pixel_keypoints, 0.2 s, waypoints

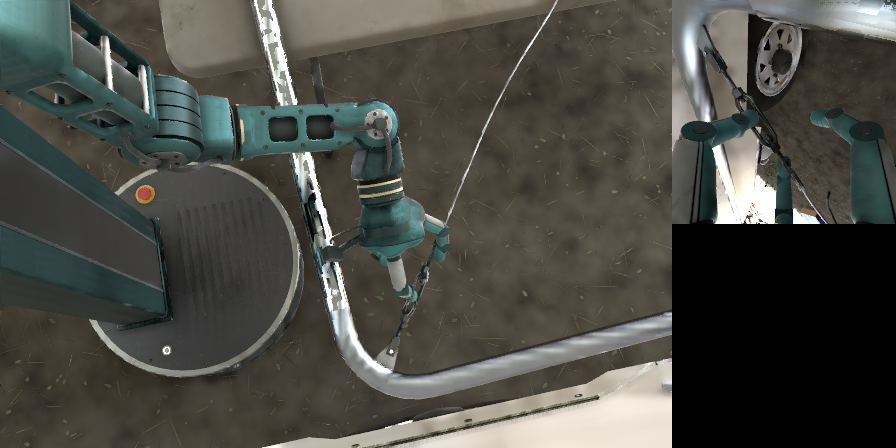R 114 69 873, 34 61 71, 11 -78 62, 72, tips 0 -43 152, 38 22 153, -40 23 152. Camera 1618, 0 -23 -97

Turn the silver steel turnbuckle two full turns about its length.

R552497498576605501575533498t500497500i500500500m503498499
